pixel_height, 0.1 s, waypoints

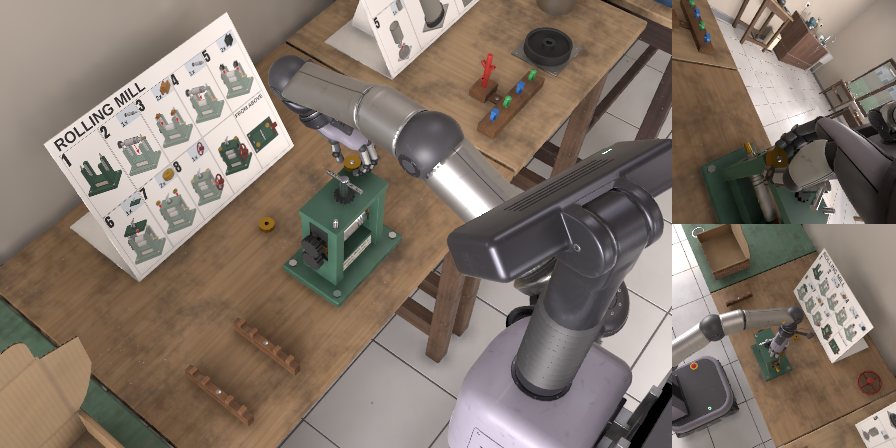R 29 1050 903, 0 100 0, 96 0 -28, 28, tips 13 19 104, 18 59 106, 3 60 105, -10 53 102. Base. Camera 1241, 0 81 59, 100 0 0

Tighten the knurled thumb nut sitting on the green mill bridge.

R350160191500401500508t500497500i500505500m500503500r500510500 B500501499
